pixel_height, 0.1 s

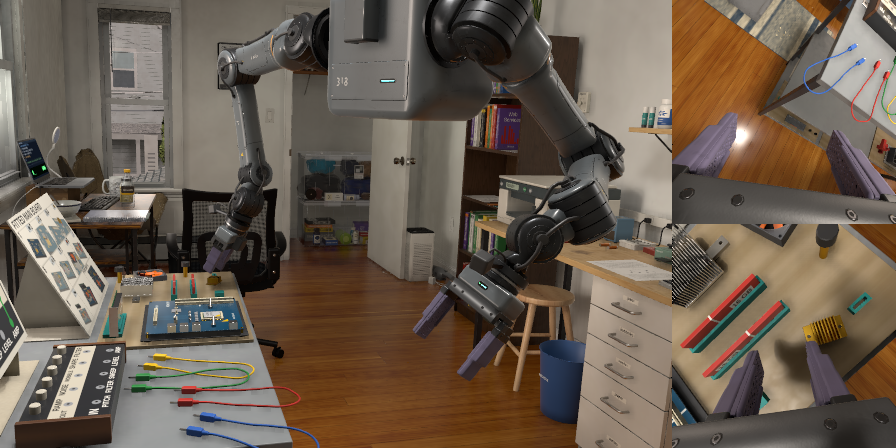R -322 443 1693, -46 88 9, 33 7 94, 46. L 172 346 881, -59 80 -10, -51 -28 81, 94. Camera 517, 1 18 98, 100 -3 0

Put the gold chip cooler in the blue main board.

R217262072506489499500 L444348171
